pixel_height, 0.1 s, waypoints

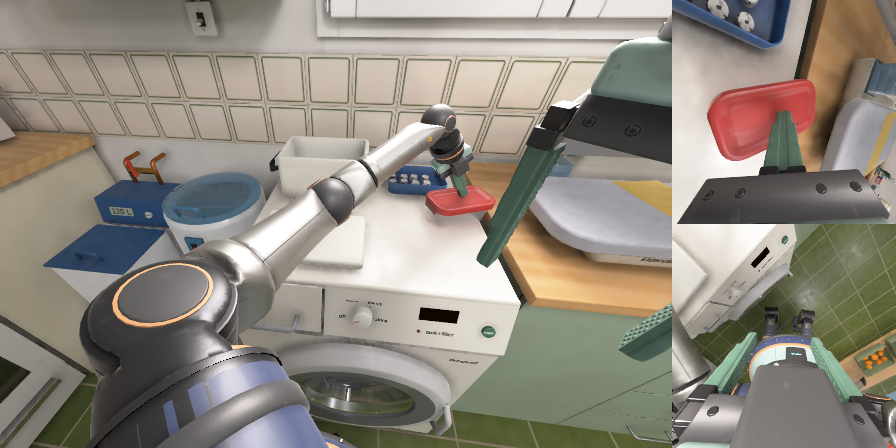R 154 146 106, 0 100 0, 62 0 -79, 80. L 332 356 559, 54 83 15, 80 -56 21, 0. Camera 440, 0 64 77, 100 0 0

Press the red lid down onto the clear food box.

R556286294 L459197066500500500502
